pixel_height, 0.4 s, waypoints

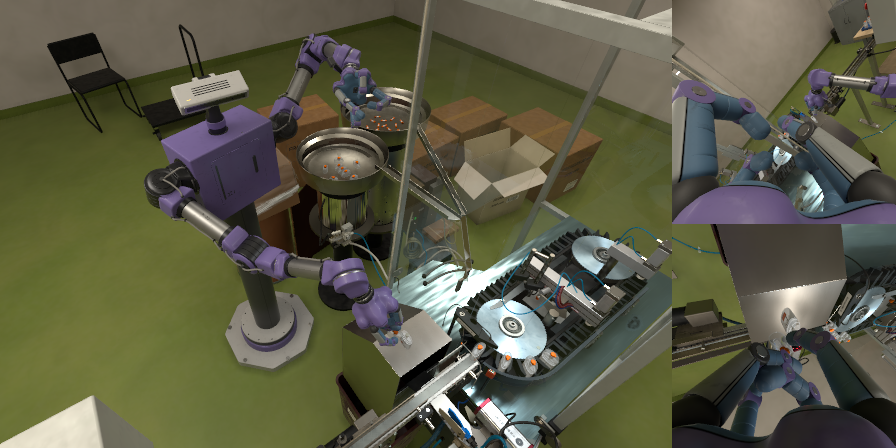R 154 1000 550, 50 86 -12, 83 -52 -20, 0, tips 0 21 151, 18 0 181, 0 -22 107, -23 0 180. L 67 551 1005, 14 20 -97, -99 -7 -16, 15, tips 0 0 179, 34 0 132, 0 -34 132, -34 0 132. Camera 1089, -1 71 71, 100 2 0

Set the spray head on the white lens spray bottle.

R400328096499535500500t500505495i499500498m500498501r502500499 L361113539500500500500t500499500i500500500m500500501r500500500
